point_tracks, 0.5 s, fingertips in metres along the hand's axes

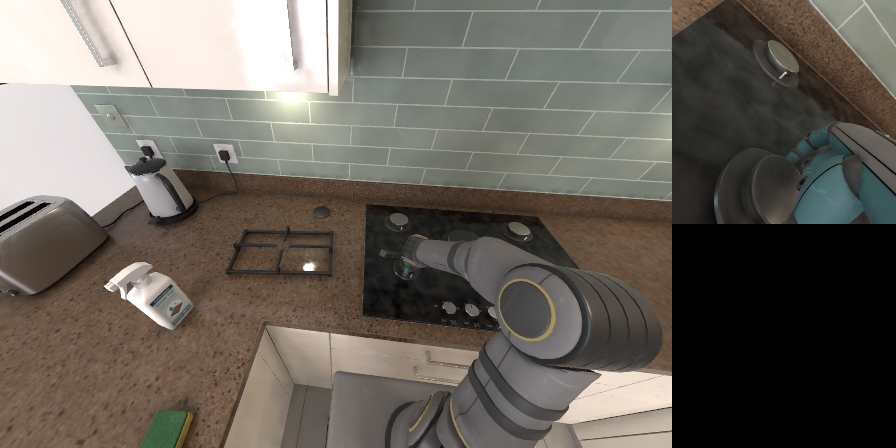R 233 135 726, 0 73 68, 50 -59 64, 44, tips 12 1 101, 13 78 102, 5 36 58. Base. Head 6 43. Camera 620, 0 -73 -68
0: (416.1, 239.2, 0.645)
1: (404.0, 271.7, 0.706)
2: (409.8, 257.7, 0.747)
3 thumb: (0.012, 0.001, 0.101)
4 index: (0.013, 0.078, 0.102)
5 middle: (0.005, 0.036, 0.058)
base: (0.000, 0.000, 0.000)
head: (0.111, 0.750)

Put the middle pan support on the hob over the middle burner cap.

0: (419.0, 230.6, 0.622)
1: (406.3, 265.0, 0.683)
2: (412.2, 250.9, 0.724)
3 thumb: (0.012, 0.000, 0.101)
5 middle: (0.005, 0.036, 0.062)
